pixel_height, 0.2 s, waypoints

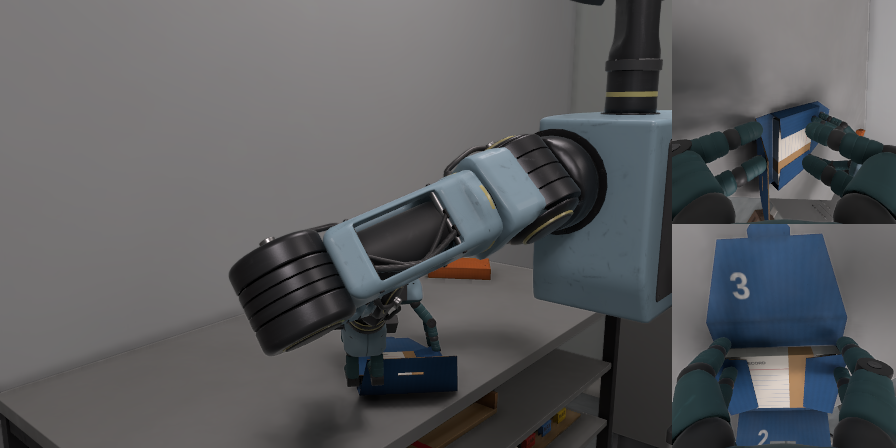R 112 462 1148, 0 99 -12, 100 1 4, 110, tips 19 -63 131, 19 63 131, -19 65 130, -19 -63 131. L 30 421 994, -7 74 67, -8 -67 74, 36, tips 19 26 110, 19 -26 111, -19 -25 109, -19 26 111. Base. Camera 496, 0 20 98, 100 1 0

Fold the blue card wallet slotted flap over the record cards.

R399347026501499499499t500500500i500500500m500496502r500508503 L348379030498491498499t500500500i500499500m500497504r500500500 B500500500
